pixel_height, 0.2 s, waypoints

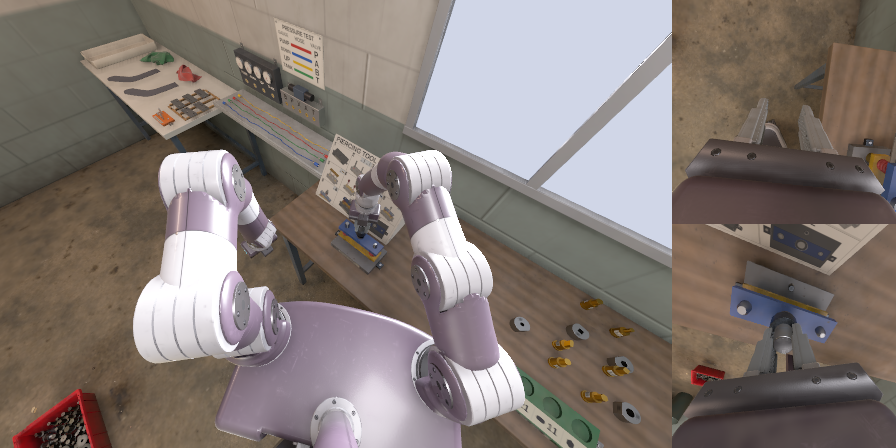R 93 730 460, 0 100 -1, 98 0 -22, 24. L -255 710 372, -29 91 30, 72 0 70, 44. Base. Camera 904, 0 84 55, 100 0 0

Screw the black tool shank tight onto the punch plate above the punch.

R360229157501504500476 L258246194500502500500 B500500500
